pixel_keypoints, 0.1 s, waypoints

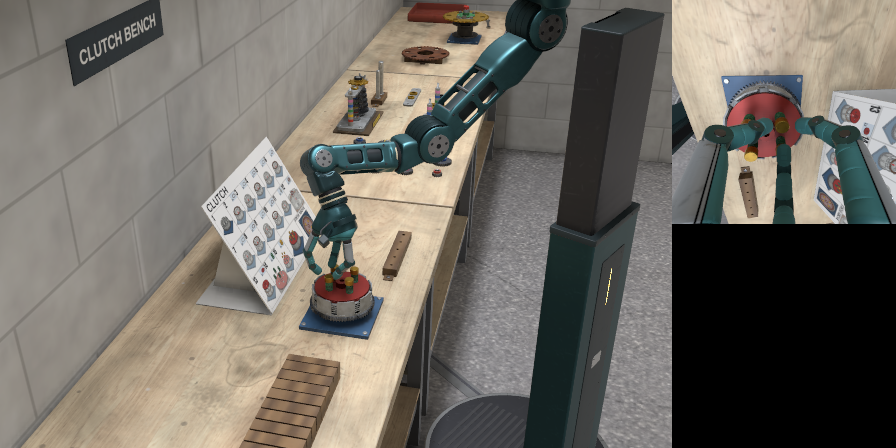R -15 97 1763, -12 86 50, -70 -43 57, 31, tips 0 -24 152, 21 12 152, -21 12 152. Base. Camera 1905, -2 -88 -47

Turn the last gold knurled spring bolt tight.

R499500503498577504485563502t500505500i496497500m503498500 B500500500
